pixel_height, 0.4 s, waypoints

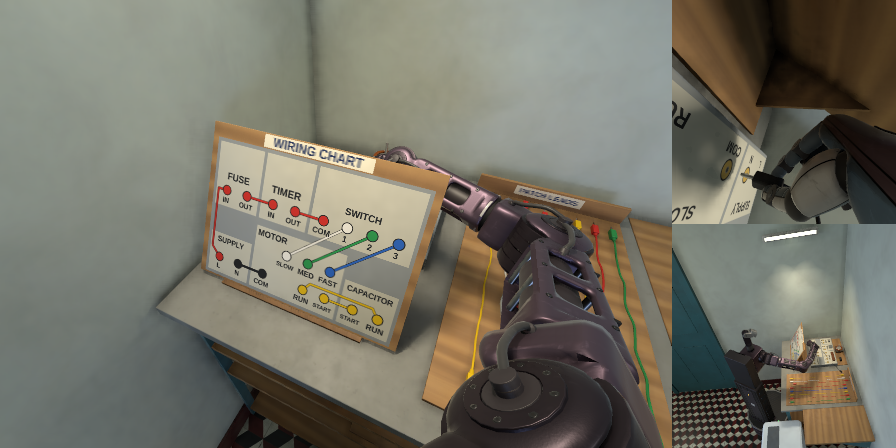R -35 432 538, -47 61 64, -83 -5 -56, 1, tips 15 29 104, 15 48 106, 6 38 52, -9 36 47, -18 35 42. Base. Head -36 44. Camera 517, 0 69 72, 100 0 0

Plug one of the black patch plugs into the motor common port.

R321197084501500499499t502514495i501486494m500500500r500500500l500500500 B500500500
